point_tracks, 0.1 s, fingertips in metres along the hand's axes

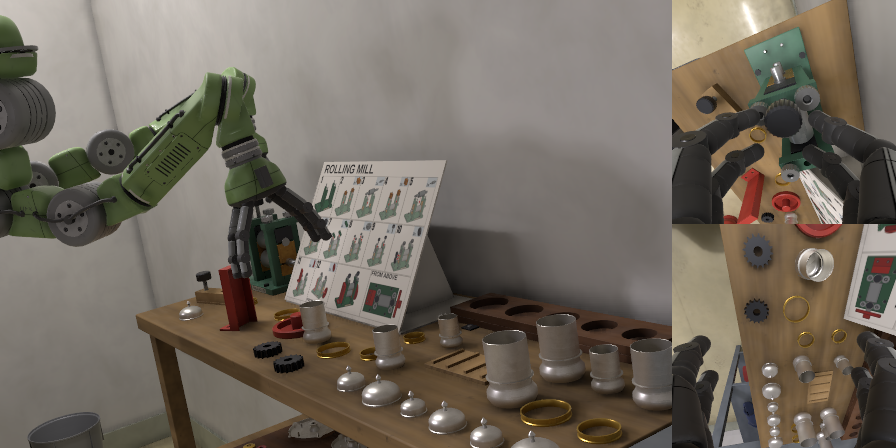R -86 42 1355, 37 92 10, 80 -37 47, 126, tips 18 -74 147, 18 74 147, -18 74 147, -18 -74 147. L -179 -56 1938, 18 98 6, 97 -19 13, 42, tips 18 29 146, 18 -29 147, -18 -27 147, -18 26 146. Base. Camera 430, -17 -97 -16
0: (251.6, 179.0, 1.343)
1: (240.6, 268.4, 1.321)
2: (318.1, 232.6, 1.389)
3 thumb: (0.018, -0.074, 0.147)
4 index: (0.018, 0.074, 0.147)
5 middle: (-0.018, 0.074, 0.147)
6 ring: (-0.018, -0.074, 0.147)
10: (245.2, 145.3, 1.930)
11: (269.0, 195.4, 1.942)
12: (241.6, 200.6, 1.934)
13 thumb: (0.018, 0.029, 0.146)
14 index: (0.018, -0.029, 0.147)
15 middle: (-0.018, -0.027, 0.147)
16 ring: (-0.018, 0.026, 0.146)
base: (0.000, 0.000, 0.000)

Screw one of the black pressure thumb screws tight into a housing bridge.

0: (251.5, 178.9, 1.343)
1: (240.5, 268.3, 1.321)
2: (318.0, 232.5, 1.389)
10: (246.0, 145.0, 1.931)
11: (269.3, 194.4, 1.958)
12: (247.5, 199.9, 1.924)
13 thumb: (0.019, 0.028, 0.146)
14 index: (0.018, -0.028, 0.147)
16 ring: (-0.018, 0.027, 0.146)
